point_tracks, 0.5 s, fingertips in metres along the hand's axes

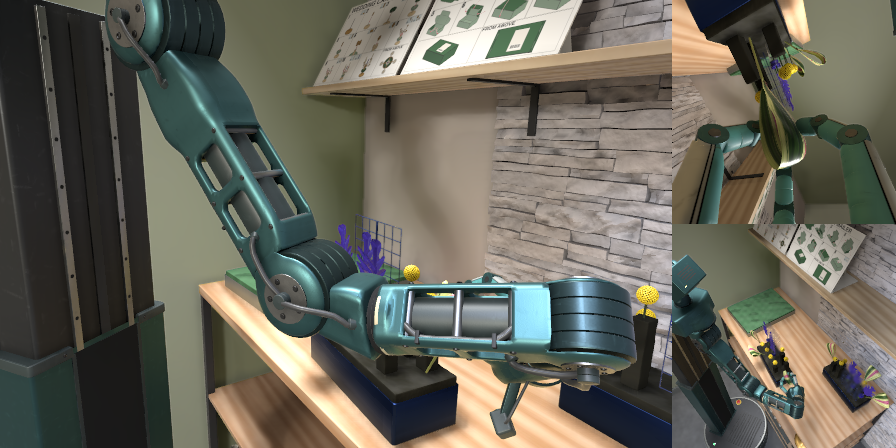R 162 120 604, -35 -6 93, -62 -74 -28, 27, tips 0 -21 150, 20 11 150, -19 11 150. Base. Camera 489, 1 -98 -21
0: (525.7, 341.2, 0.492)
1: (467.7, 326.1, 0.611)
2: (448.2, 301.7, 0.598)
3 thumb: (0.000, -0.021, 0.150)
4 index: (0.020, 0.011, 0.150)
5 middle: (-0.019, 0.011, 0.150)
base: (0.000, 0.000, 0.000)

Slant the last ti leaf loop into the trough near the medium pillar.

0: (507.0, 363.4, 0.525)
1: (451.8, 341.5, 0.641)
2: (439.0, 325.9, 0.632)
3 thumb: (0.001, -0.015, 0.147)
4 index: (0.008, -0.002, 0.143)
5 middle: (-0.011, 0.012, 0.147)
